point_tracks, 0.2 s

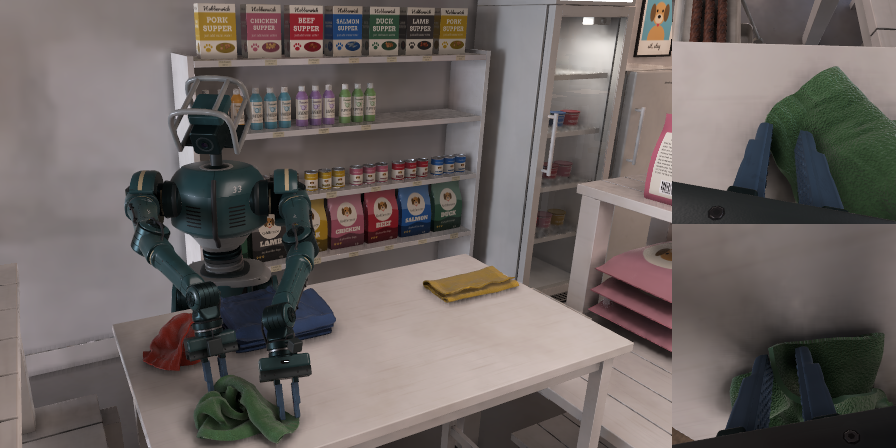R -270 371 1368, 17 99 -2, 89 -14 43, 21. L -100 407 1287, 14 94 -31, -97 8 -21, 21. Base. Camera 1723, 1 -95 -33
0: (208.3, 333.4, 1.370)
1: (208.0, 387.7, 1.359)
2: (225.5, 383.0, 1.377)
10: (282.3, 356.0, 1.324)
11: (279.3, 413.6, 1.283)
12: (298.0, 410.9, 1.291)
base: (0.000, 0.000, 0.000)

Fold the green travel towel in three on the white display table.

0: (208.2, 333.4, 1.370)
1: (208.6, 387.6, 1.360)
2: (224.9, 383.2, 1.377)
10: (281.4, 357.1, 1.325)
11: (279.5, 414.7, 1.284)
12: (296.4, 412.1, 1.292)
